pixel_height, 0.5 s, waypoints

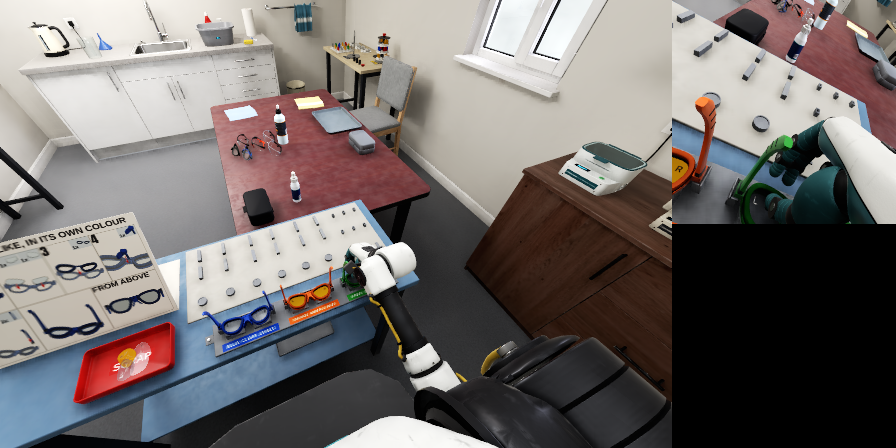R 49 664 423, -20 98 -1, -31 -5 95, 15, tips 15 32 124, 24 62 126, 6 61 125, -10 40 66, -21 39 59. Base. Head -23 47. Camera 714, 0 73 68, 100 0 0

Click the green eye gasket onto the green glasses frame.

R352269050500500500486t500506500i500490499m500492500r500500500l500501499
